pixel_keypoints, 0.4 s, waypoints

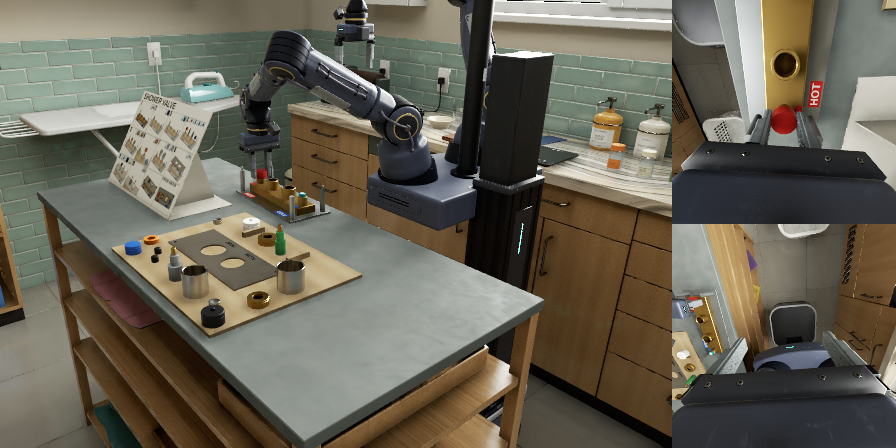R 57 -482 1730, -1 92 38, 76 -24 60, 110. L -221 -150 1669, 0 92 39, -84 21 -50, 34. Base. Camera 563, 1 -92 -38

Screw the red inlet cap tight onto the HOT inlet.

R518201500501265500533261500 L422363500414426498435419502 B500500500
